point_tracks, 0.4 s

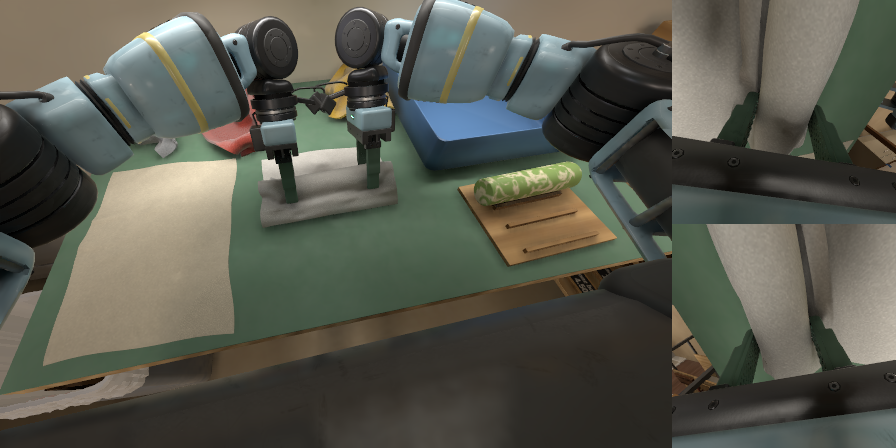R 61 -91 475, 9 85 52, -17 -50 85, 52. L -82 -64 459, 8 85 52, 18 50 -84, 52. Base. Head -12 58. Camera 387, 0 -53 -85
0: (365.5, 105.4, 0.412)
1: (372.8, 181.7, 0.444)
2: (362.0, 168.7, 0.505)
10: (276.7, 118.0, 0.396)
11: (290.6, 196.2, 0.429)
12: (289.3, 180.9, 0.490)
base: (0.000, 0.000, 0.000)
head: (-0.210, 1.011)

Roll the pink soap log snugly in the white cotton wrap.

0: (366.8, 111.2, 0.410)
1: (375.2, 187.6, 0.435)
2: (364.5, 176.0, 0.497)
10: (277.2, 123.9, 0.393)
11: (291.3, 202.5, 0.419)
12: (290.4, 188.6, 0.480)
head: (-0.209, 1.010)
